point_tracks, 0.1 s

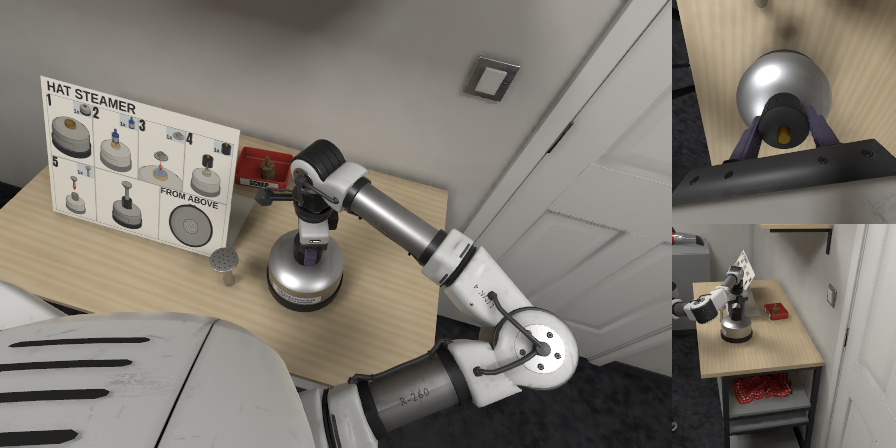R -55 44 720, -13 58 81, -11 -81 57, 57. Base. Camera 1548, 12 -58 -81
0: (312.0, 208.4, 0.623)
1: (308.9, 262.2, 0.698)
2: (306.2, 229.3, 0.742)
base: (0.000, 0.000, 0.000)

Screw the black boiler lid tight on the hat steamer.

0: (311.4, 207.6, 0.622)
1: (309.1, 264.4, 0.693)
2: (305.9, 226.3, 0.744)
